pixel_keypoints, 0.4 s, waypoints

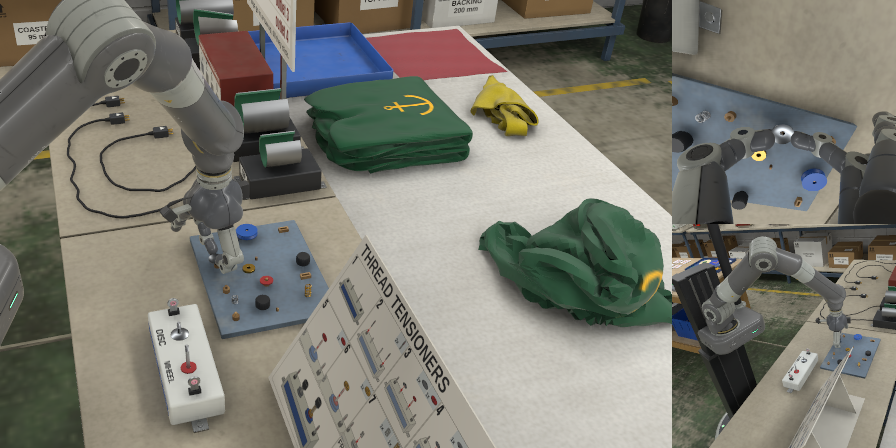R -222 62 1542, -6 79 61, -54 -54 65, 19, tips 0 -23 158, 30 116 164, 0 19 160, -30 120 162. Base. Camera 1872, 5 -81 -59

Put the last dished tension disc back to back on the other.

R367480452373566457366555451t500504498i500496503m500493496r500498502 B500500500
